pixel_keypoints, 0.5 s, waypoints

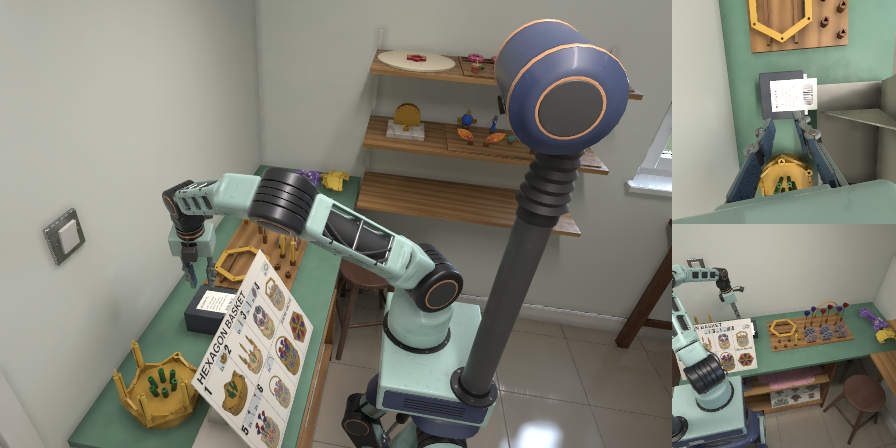R -350 147 1143, -7 72 69, 100 3 7, 34. Base. Camera 970, 6 -83 -55

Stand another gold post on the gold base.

R414489637413530636428538618 B500500500
